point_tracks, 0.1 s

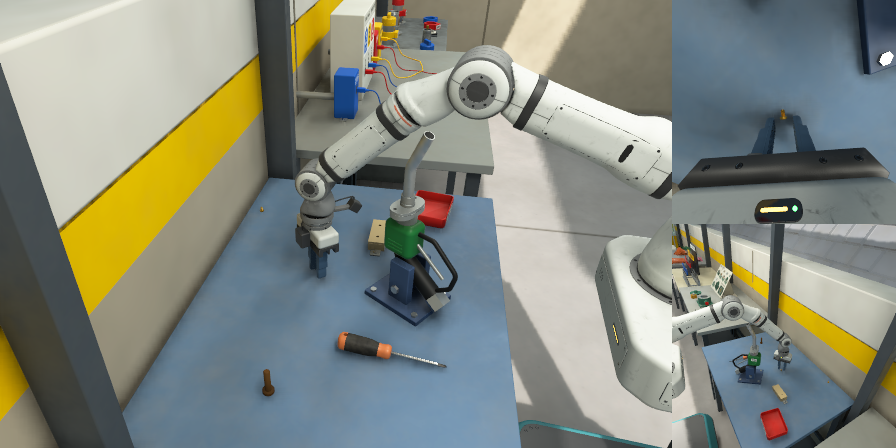R -41 98 1172, -1 83 55, 48 49 -73, 25. Base. Camera 744, 0 -84 -55
0: (316.1, 222.1, 1.105)
1: (312.3, 261.4, 1.188)
2: (321.5, 272.6, 1.155)
base: (0.000, 0.000, 0.000)

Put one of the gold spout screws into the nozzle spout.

0: (316.1, 223.5, 1.107)
1: (312.3, 262.7, 1.190)
2: (321.5, 273.9, 1.156)
